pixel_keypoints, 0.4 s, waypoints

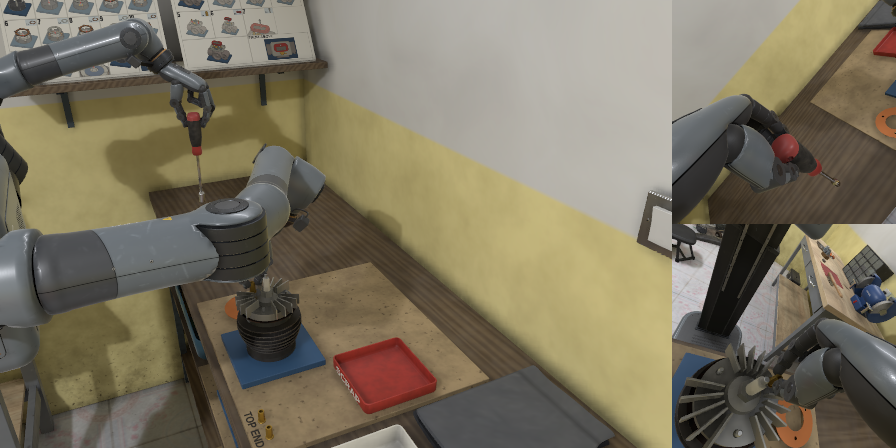R -164 109 1093, 1 90 44, -100 3 -6, 0, tips 16 38 123, 24 58 125, 6 44 66, -13 40 58. L -337 -245 1316, 1 90 43, -99 6 -10, 20, tips 16 -28 123, 25 -68 125, 6 -61 123, -14 -43 57. Base. Camera 738, -2 -90 -43

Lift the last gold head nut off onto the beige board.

R410499499420578504410583494t503510497i499490496m500501498r500501499 L352268500353345501364344500t503486496i499513496m500502499r500500500 B500500500
